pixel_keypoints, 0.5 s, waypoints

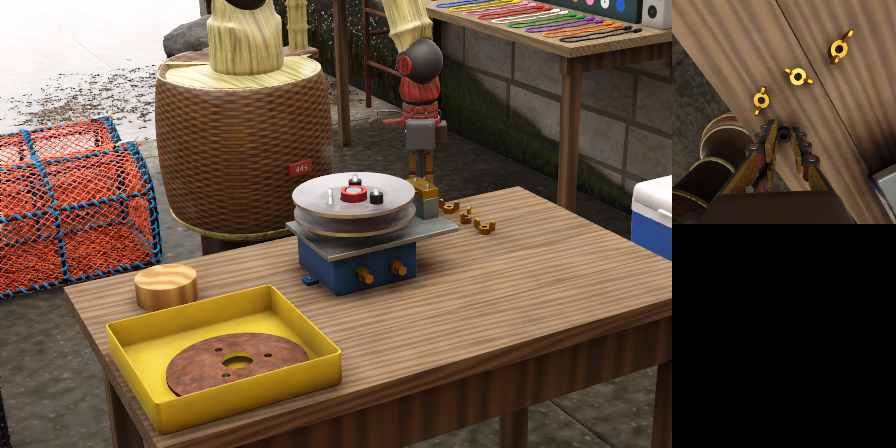R 161 -32 1945, 4 93 37, -7 37 -93, 20. Base. Camera 727, -4 -93 -37

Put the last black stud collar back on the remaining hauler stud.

R577255462578350458579355467 B500500500
